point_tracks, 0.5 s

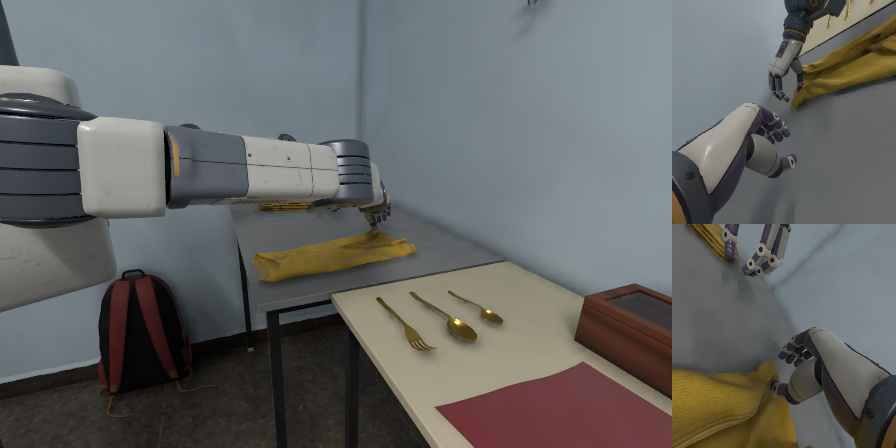R 121 4 1034, 24 72 65, 4 -68 73, 37, tips 15 21 124, 21 73 125, 4 73 125, -13 74 122, -28 76 109. L -37 -74 1125, 25 91 32, -87 7 49, 29, tips 15 -25 124, 21 -69 126, 4 -69 125, -13 -69 121, -27 -71 109. Camera 1142, 0 -95 -31
0: (367.9, 193.7, 0.956)
1: (375.3, 230.8, 1.013)
2: (374.4, 218.0, 1.055)
3: (0.015, 0.021, 0.124)
4: (0.021, 0.073, 0.125)
5: (0.004, 0.073, 0.125)
6: (-0.013, 0.074, 0.122)
7: (-0.028, 0.076, 0.109)
10: (313.9, 165.3, 1.087)
11: (317.5, 201.2, 1.137)
12: (330.3, 199.7, 1.113)
13: (0.015, -0.025, 0.124)
14: (0.021, -0.069, 0.126)
15: (0.004, -0.069, 0.125)
16: (-0.013, -0.069, 0.121)
17: (-0.027, -0.071, 0.109)

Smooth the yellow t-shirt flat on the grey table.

0: (367.1, 196.4, 0.960)
1: (374.8, 233.5, 1.016)
2: (373.9, 220.8, 1.058)
4: (0.021, 0.072, 0.125)
10: (314.0, 165.4, 1.087)
11: (317.6, 201.3, 1.137)
12: (330.3, 199.8, 1.113)
15: (0.004, -0.070, 0.125)
